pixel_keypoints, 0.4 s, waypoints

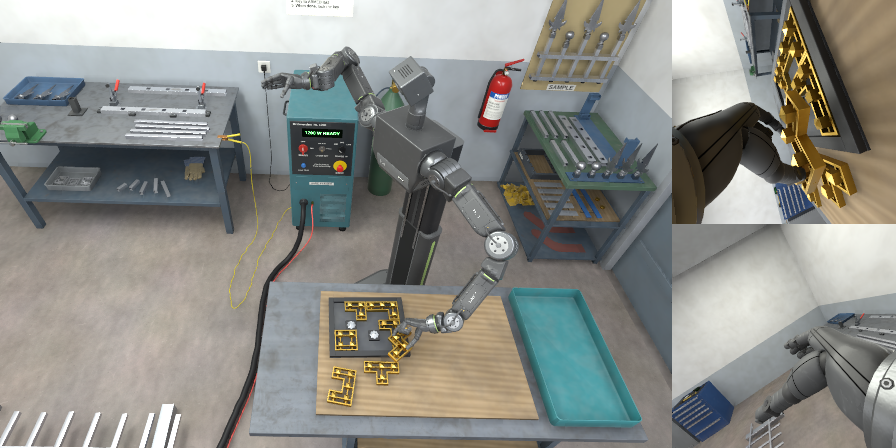R -231 -493 1557, -67 66 -35, -74 -58 34, 81, tips 13 -10 103, 18 89 104, 3 90 105, -11 90 102, -24 88 86. L 231 410 1505, -62 78 6, 65 55 -52, 35, tips 13 -6 105, 13 -71 105, 5 -38 53, -8 -35 48, -18 -34 43. Base. Camera 1446, 4 -70 -71

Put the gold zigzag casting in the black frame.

R459272500446307500427288500 L571615522546645542542631541t501476496i501523496m500500500r500500500l500499499 B500500500
